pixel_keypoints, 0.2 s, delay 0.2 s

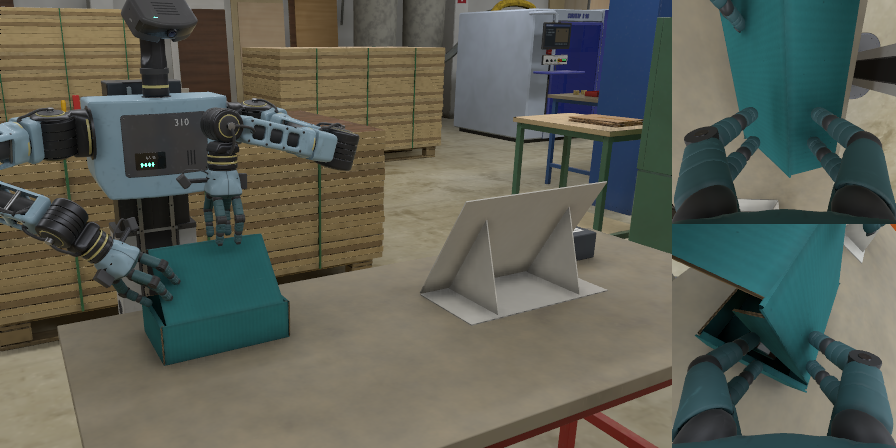R -340 128 1214, 62 59 52, 74 -24 -62, 49, tips 18 -32 131, 19 33 131, -19 33 131, -19 -33 131. L -229 20 1288, -2 97 22, -43 -21 88, 55, tips 19 36 131, 19 -35 131, -19 -36 131, -19 35 131. Base. Camera 1388, 0 -96 -28

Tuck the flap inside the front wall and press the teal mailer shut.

R259547493302604489317595497t500502500i500496500m500498500 L365441506364522507375534504t500500500i500500500m500500500r500500500 B500500500
